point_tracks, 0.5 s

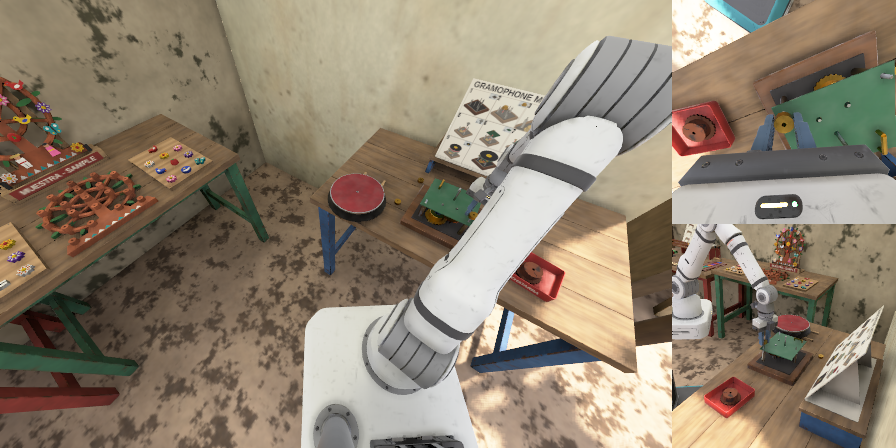R 456 -29 753, -1 59 81, -62 -64 45, 26. Base. Camera 740, 0 -58 -81
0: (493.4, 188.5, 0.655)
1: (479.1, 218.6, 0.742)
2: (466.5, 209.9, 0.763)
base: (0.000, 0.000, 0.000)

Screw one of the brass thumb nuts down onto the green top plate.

0: (489.5, 193.3, 0.672)
1: (472.4, 219.7, 0.765)
2: (467.1, 216.0, 0.774)
